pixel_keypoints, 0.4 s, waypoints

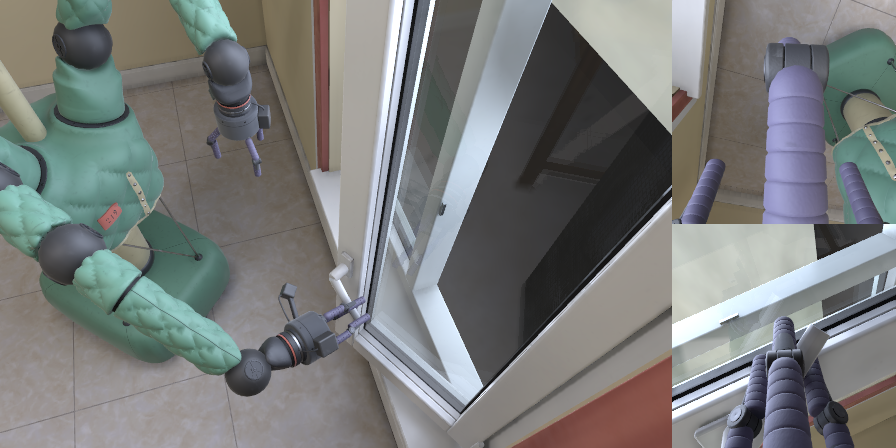R 42 165 964, 78 -34 53, -7 79 61, 28. L -192 -144 1062, -1 55 84, -47 73 -49, 102. Camera 1644, 1 -55 -83

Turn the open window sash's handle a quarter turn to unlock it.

R477670460533621456535635433 L401337500
